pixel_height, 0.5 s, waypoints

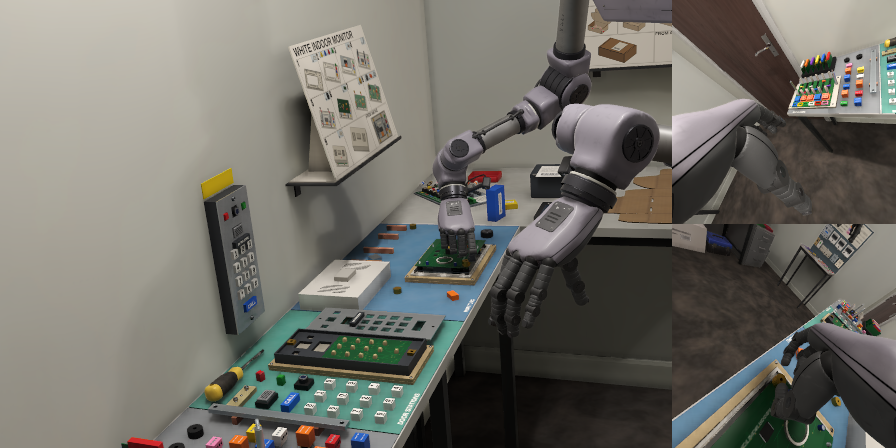R 222 660 1712, 0 100 0, -5 0 -100, 14, tips 15 26 108, 23 67 109, 5 44 74, -11 40 66, -27 38 59. L 204 423 909, 0 100 0, 93 0 36, 96, tips 15 12 123, 26 -105 124, 5 -106 125, -16 -106 122, -40 -102 103. Base. Camera 706, -3 30 95, 99 11 0

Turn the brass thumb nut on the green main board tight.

R464263035500485500501t500500500i499500500m500500499r500500500l500500499 L540307283 B500500500
